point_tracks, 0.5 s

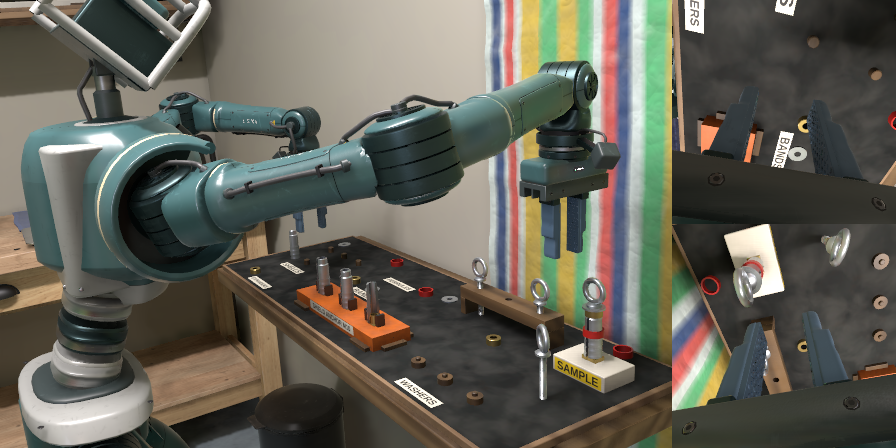R 302 29 901, 7 96 25, -88 18 -44, 30. L -52 0 1405, 8 97 25, 88 -19 43, 40. Base. Camera 484, -8 -96 -25
0: (563.5, 155.3, 0.871)
1: (576.1, 241.1, 0.912)
2: (548.7, 248.5, 0.890)
10: (304.6, 165.8, 1.375)
11: (322.8, 220.4, 1.418)
12: (296.9, 225.7, 1.392)
base: (0.000, 0.000, 0.000)

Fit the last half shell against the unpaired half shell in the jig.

0: (563.4, 155.4, 0.871)
1: (576.1, 241.2, 0.912)
2: (548.6, 248.6, 0.890)
10: (290.4, 163.7, 1.487)
11: (307.6, 214.3, 1.530)
12: (283.4, 219.1, 1.504)
